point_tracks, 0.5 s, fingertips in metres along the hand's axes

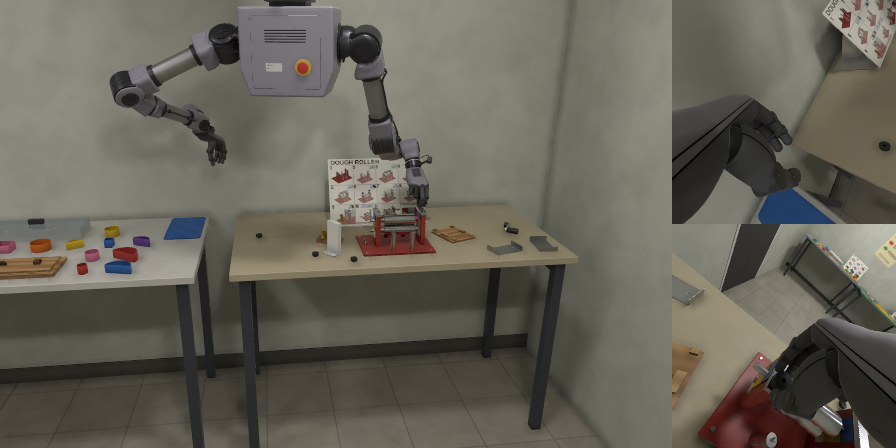R 333 -84 2172, 0 94 33, 20 32 -92, 21, tips 14 28 124, 22 64 125, 5 65 124, -12 43 56, -28 41 51. L -473 -249 2195, 0 94 35, -46 31 -83, 31, tips 15 -24 124, 23 -70 125, 5 -70 125, -13 -70 121, -33 -71 109. Base. Camera 822, 0 -94 -34
0: (421.0, 171.9, 2.132)
1: (417.7, 200.1, 2.191)
2: (421.4, 203.2, 2.153)
3 thumb: (0.014, 0.028, 0.124)
4 index: (0.022, 0.064, 0.125)
5 middle: (0.005, 0.065, 0.124)
6 ring: (-0.012, 0.043, 0.056)
7 little: (-0.028, 0.041, 0.051)
10: (213.8, 130.4, 2.153)
11: (211.8, 161.8, 2.174)
12: (220.1, 159.1, 2.216)
13 thumb: (0.015, -0.024, 0.124)
14 index: (0.023, -0.070, 0.125)
15 middle: (0.005, -0.070, 0.125)
16 ring: (-0.013, -0.070, 0.121)
17 little: (-0.033, -0.071, 0.109)
base: (0.000, 0.000, 0.000)

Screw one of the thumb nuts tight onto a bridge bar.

0: (420.8, 172.0, 2.133)
1: (413.8, 200.4, 2.190)
2: (425.0, 203.1, 2.155)
3 thumb: (0.015, 0.022, 0.124)
4 index: (0.023, 0.071, 0.125)
5 middle: (0.005, 0.071, 0.125)
6 ring: (-0.012, 0.042, 0.059)
7 little: (-0.027, 0.039, 0.055)
10: (213.8, 130.3, 2.153)
11: (211.8, 161.8, 2.174)
12: (220.1, 159.1, 2.216)
14 index: (0.022, -0.070, 0.125)
15 middle: (0.005, -0.069, 0.125)
16 ring: (-0.012, -0.070, 0.121)
